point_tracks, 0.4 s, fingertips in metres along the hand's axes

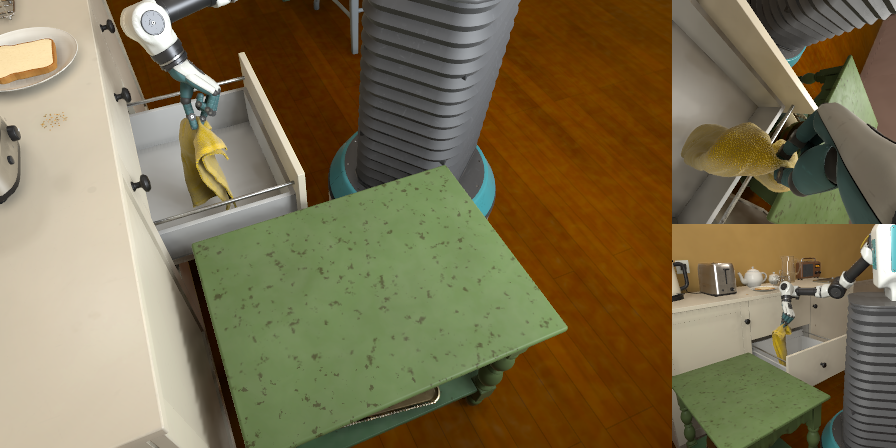R -300 -222 1053, -15 88 44, 91 -5 42, 0, tips 9 35 125, 17 49 125, 6 45 63, -10 43 56, -22 42 51. Camera 1383, 0 -60 -80
0: (200.2, 65.7, 1.000)
1: (193.9, 121.6, 1.049)
2: (203.3, 122.0, 1.057)
3 thumb: (0.009, 0.035, 0.125)
4 index: (0.017, 0.049, 0.125)
5 middle: (0.006, 0.045, 0.063)
6 ring: (-0.010, 0.043, 0.056)
7 little: (-0.022, 0.042, 0.051)

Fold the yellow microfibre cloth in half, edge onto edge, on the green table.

0: (200.1, 65.5, 1.000)
1: (193.8, 121.5, 1.049)
2: (203.2, 121.8, 1.057)
3 thumb: (0.016, 0.049, 0.120)
4 index: (0.020, 0.035, 0.119)
5 middle: (0.006, 0.044, 0.063)
6 ring: (-0.010, 0.042, 0.056)
